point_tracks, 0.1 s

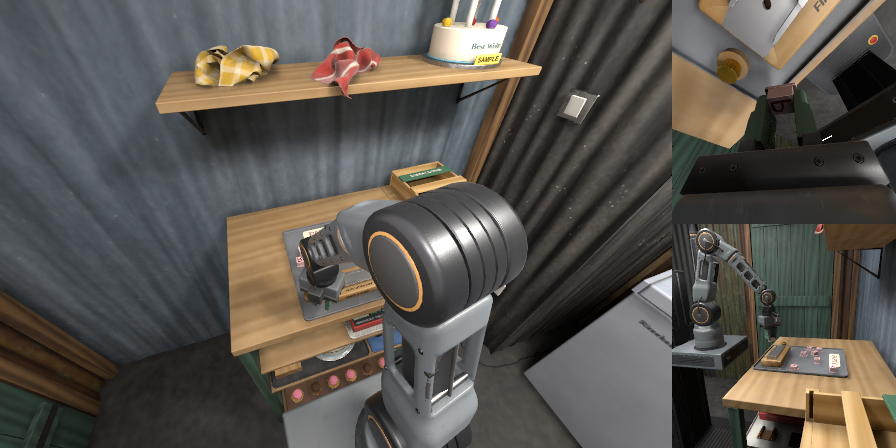R -32 192 661, -1 74 68, 93 25 -26, 23. Base. Camera 1523, 0 -74 -67
0: (320.8, 269.5, 0.580)
1: (314.6, 295.8, 0.667)
2: (330.1, 301.2, 0.656)
base: (0.000, 0.000, 0.000)

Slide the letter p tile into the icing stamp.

0: (327.4, 266.5, 0.584)
1: (324.1, 291.8, 0.674)
2: (332.2, 299.5, 0.658)
